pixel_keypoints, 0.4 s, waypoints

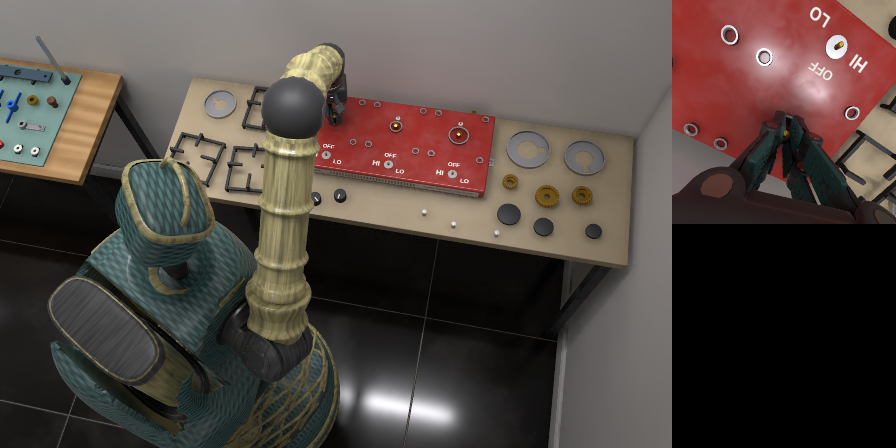R -4 -300 1872, 7 41 91, -100 6 5, 9. Base. Camera 2482, -8 -41 -91

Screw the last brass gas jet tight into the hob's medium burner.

R494296500506334500489335500 B500500500
